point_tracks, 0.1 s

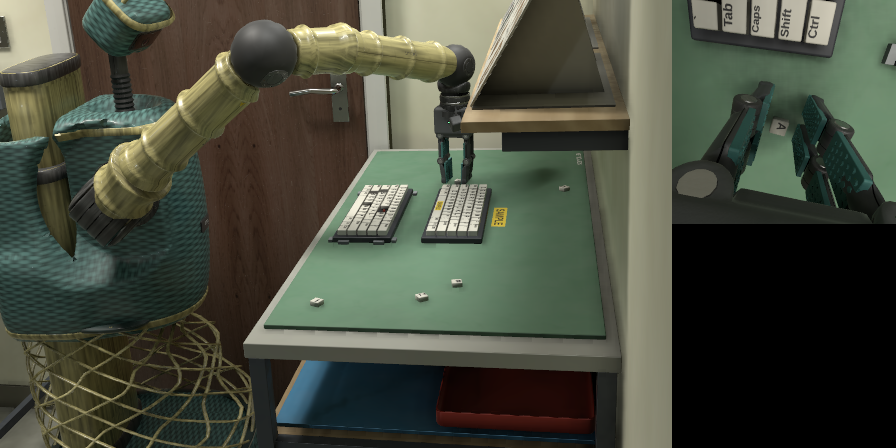R 259 -110 1977, 7 94 33, -92 -7 37, 30. Base. Camera 600, -7 -94 -33
0: (454.3, 117.0, 1.937)
1: (466.9, 172.2, 1.967)
2: (444.4, 171.2, 1.986)
base: (0.000, 0.000, 0.000)

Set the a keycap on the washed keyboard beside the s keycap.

0: (454.5, 119.9, 1.939)
1: (467.1, 175.0, 1.969)
2: (444.6, 174.0, 1.988)
